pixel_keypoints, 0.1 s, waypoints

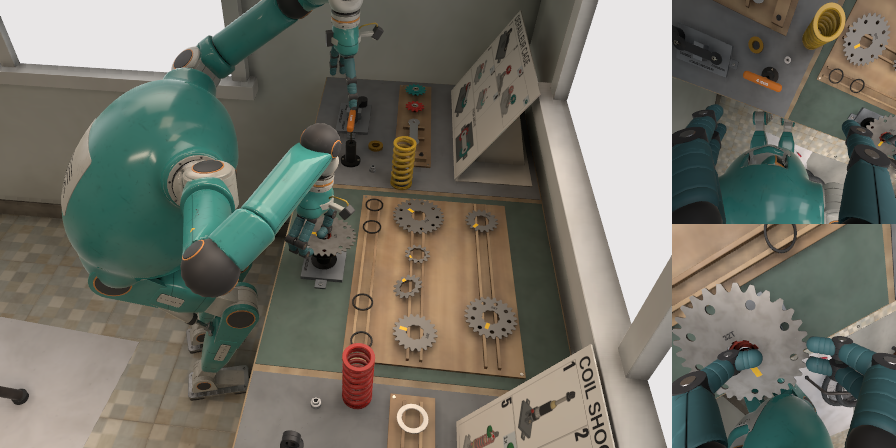R -47 44 1197, -8 81 59, -52 47 -72, 43, tips 0 -30 129, 12 30 130, -12 30 130. L 21 -314 1336, 0 72 70, 22 68 -70, 126, tips 0 75 145, 12 -74 147, -12 -74 147. Base. Camera 958, 0 -72 -70

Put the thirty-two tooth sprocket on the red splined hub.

R480458502485518505465546496t500491508i500507507m500507507 L508216500516316500501267500 B500500500
